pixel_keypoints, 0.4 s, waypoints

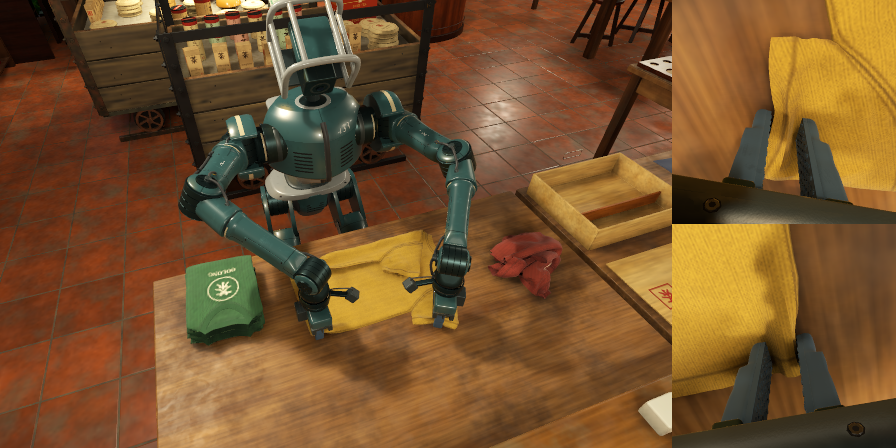R -45 254 1015, 1 71 71, 30 67 -68, 21. L 250 230 1031, 2 73 68, 20 -67 71, 21. Base. Camera 1691, -2 -73 -68

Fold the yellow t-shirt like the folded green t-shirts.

R477611505478646502482662508 L608590506601629502600645508 B500500500
